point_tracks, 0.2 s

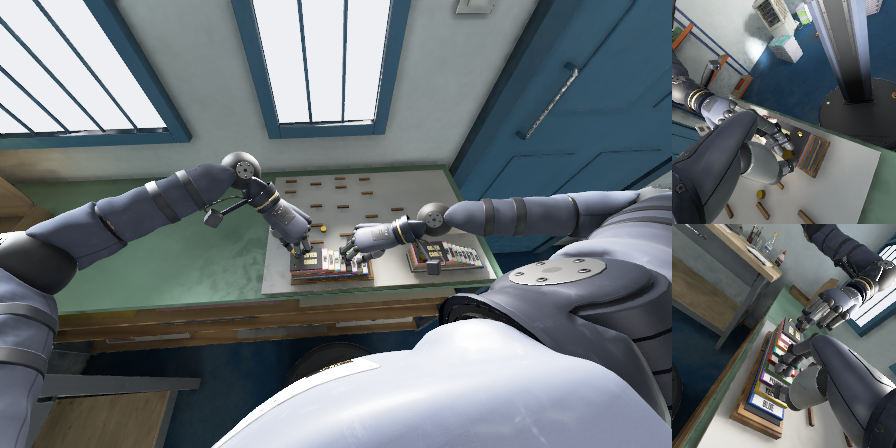R 48 96 586, -34 55 76, -94 -15 -31, 15, tips 15 32 124, 24 62 125, 7 62 125, -10 40 66, -21 39 59. L -104 64 558, 0 58 82, -85 -43 30, 9, tips 16 -34 124, 24 -58 126, 5 -58 125, -10 -42 56, -22 -41 51. Base. Head -23 55. Camera 597, 0 -58 -82
0: (375.3, 236.2, 0.495)
1: (359.5, 260.2, 0.591)
2: (347.3, 258.9, 0.581)
3: (0.015, 0.032, 0.124)
4: (0.024, 0.062, 0.125)
5: (0.007, 0.062, 0.125)
6: (-0.010, 0.040, 0.066)
7: (-0.021, 0.039, 0.059)
10: (284.4, 220.7, 0.460)
11: (288.8, 246.3, 0.562)
12: (298.0, 251.6, 0.554)
13: (0.016, -0.034, 0.124)
14: (0.024, -0.058, 0.126)
15: (0.005, -0.058, 0.125)
16: (-0.010, -0.042, 0.056)
17: (-0.022, -0.041, 0.051)
base: (0.000, 0.000, 0.000)
head: (-0.399, 0.958)

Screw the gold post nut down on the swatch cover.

0: (374.4, 237.1, 0.497)
1: (359.8, 261.0, 0.594)
2: (346.2, 259.7, 0.582)
3: (0.015, 0.031, 0.125)
5: (0.006, 0.070, 0.128)
10: (284.6, 220.7, 0.460)
11: (291.3, 245.8, 0.563)
12: (295.4, 251.5, 0.554)
13: (0.013, -0.050, 0.118)
14: (0.022, -0.047, 0.122)
15: (0.006, -0.050, 0.122)
16: (-0.011, -0.043, 0.056)
17: (-0.021, -0.041, 0.051)
